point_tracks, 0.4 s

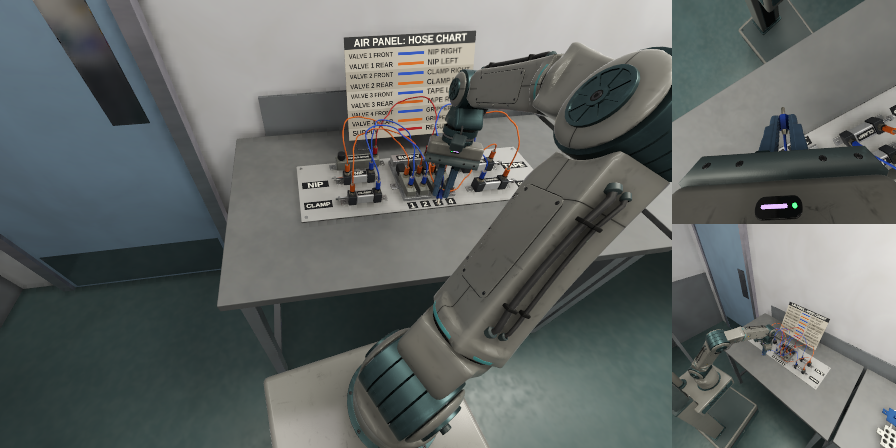R 250 -78 708, -8 82 57, -96 -22 19, 13. Base. Camera 657, 0 -64 -77
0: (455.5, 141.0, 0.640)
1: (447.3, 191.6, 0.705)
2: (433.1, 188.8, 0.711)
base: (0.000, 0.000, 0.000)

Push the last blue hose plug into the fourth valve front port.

0: (483.3, 121.0, 0.597)
1: (466.4, 160.8, 0.702)
2: (457.7, 160.4, 0.703)
